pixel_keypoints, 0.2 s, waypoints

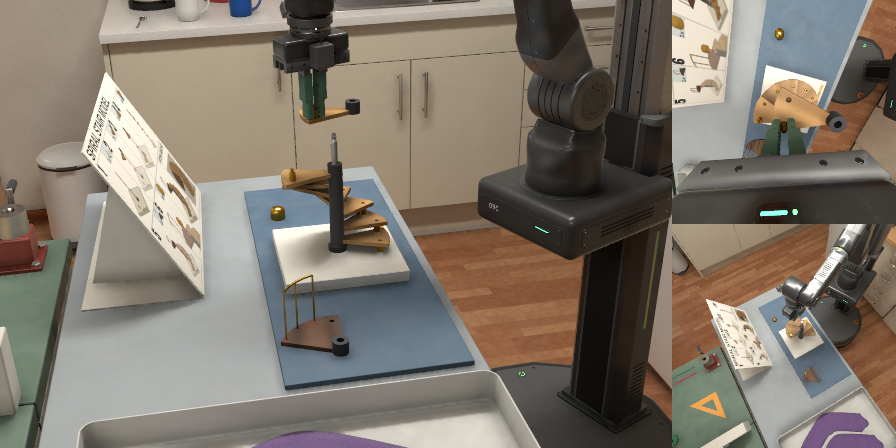R -35 -182 1386, 3 90 44, 87 -24 43, 10. Base. Camera 1572, -3 -90 -44

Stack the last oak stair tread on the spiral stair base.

R467218465466336466476332466 B500500500
